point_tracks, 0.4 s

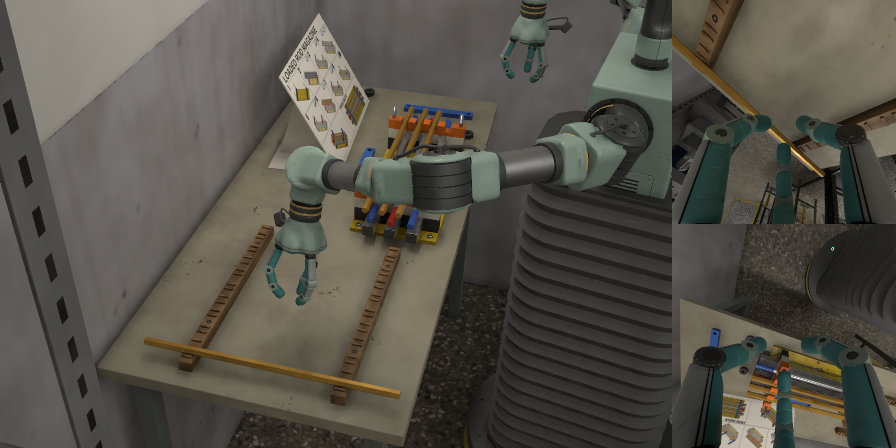R 468 -377 2032, 1 81 59, -43 53 -73, 46, tips 0 -31 147, 27 15 147, -27 16 147. L -78 129 1538, -14 94 31, 48 -21 85, 34, tips 0 24 147, 22 -13 147, -21 -13 147. Base. Camera 1119, 0 -81 -58
0: (529.8, 25.4, 1.961)
1: (526.8, 66.1, 2.056)
2: (519.8, 76.7, 2.007)
3: (0.000, -0.031, 0.147)
4: (0.027, 0.015, 0.147)
5: (-0.027, 0.016, 0.147)
10: (301.4, 231.5, 1.501)
11: (300.7, 287.4, 1.561)
12: (285.7, 295.4, 1.515)
13: (0.000, 0.024, 0.147)
14: (0.022, -0.013, 0.147)
15: (-0.021, -0.013, 0.147)
base: (0.000, 0.000, 0.000)

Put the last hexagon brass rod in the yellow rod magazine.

0: (529.8, 25.3, 1.961)
1: (526.7, 66.1, 2.056)
2: (519.7, 76.6, 2.007)
3: (0.000, -0.032, 0.146)
5: (-0.026, 0.015, 0.147)
10: (274.8, 269.7, 1.464)
11: (274.0, 327.6, 1.518)
12: (263.7, 337.2, 1.467)
13: (0.000, 0.025, 0.147)
